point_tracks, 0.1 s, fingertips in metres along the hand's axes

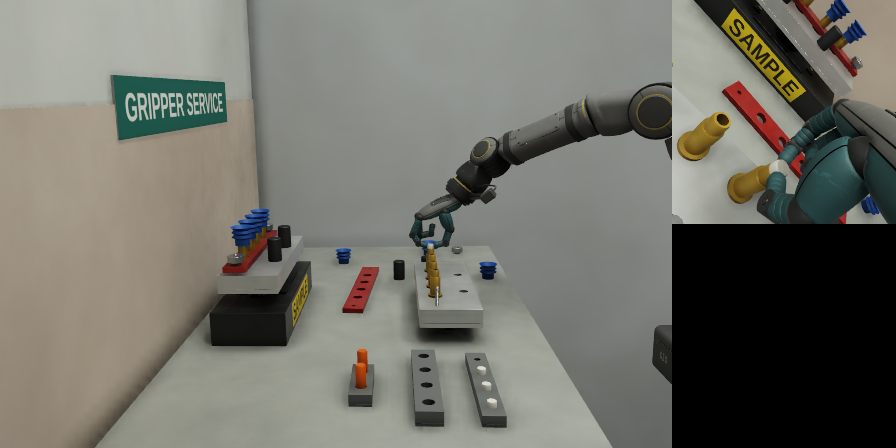R 187 50 1290, -5 98 21, -100 -6 8, 3, tips 15 27 90, 15 49 92, 5 37 54. Base. Camera 413, -3 -98 -20
0: (433.1, 188.8, 1.265)
1: (434.4, 248.6, 1.289)
2: (422.6, 247.8, 1.291)
3 thumb: (0.015, 0.027, 0.090)
4 index: (0.015, 0.049, 0.092)
5 middle: (0.005, 0.037, 0.054)
base: (0.000, 0.000, 0.000)

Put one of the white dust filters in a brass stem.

0: (433.2, 189.1, 1.265)
1: (435.2, 248.8, 1.289)
2: (422.0, 248.0, 1.291)
3 thumb: (0.015, 0.025, 0.090)
4 index: (0.015, 0.050, 0.092)
